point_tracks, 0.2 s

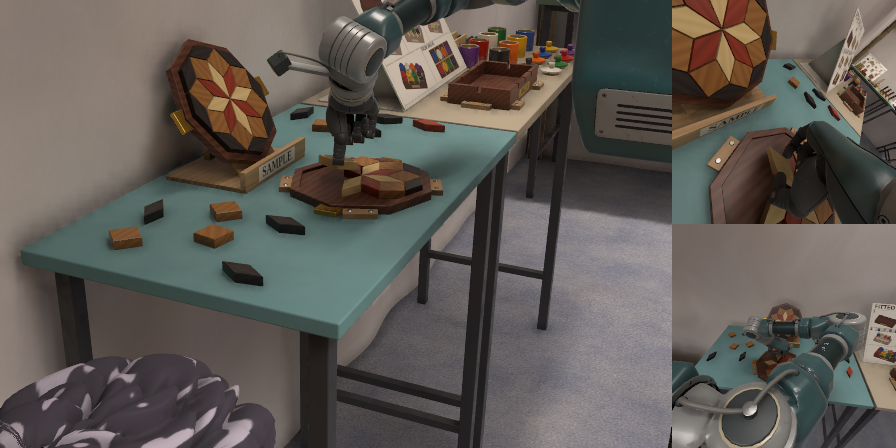R 5 -96 1358, -3 92 39, 4 -39 92, 12, tips 18 27 107, 18 64 108, 7 45 63, -10 42 56, -22 41 51. Base. Camera 479, 1 -92 -39
0: (341.4, 84.2, 1.312)
1: (338.1, 164.2, 1.344)
2: (338.9, 157.5, 1.373)
3: (0.018, 0.027, 0.107)
4: (0.018, 0.064, 0.108)
5: (0.007, 0.045, 0.063)
6: (-0.010, 0.042, 0.056)
7: (-0.022, 0.041, 0.051)
base: (0.000, 0.000, 0.000)

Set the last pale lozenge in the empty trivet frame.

0: (341.3, 84.0, 1.313)
1: (338.2, 162.7, 1.350)
2: (338.7, 158.5, 1.368)
3: (0.016, 0.031, 0.104)
4: (0.019, 0.057, 0.105)
6: (-0.011, 0.042, 0.056)
7: (-0.022, 0.042, 0.051)
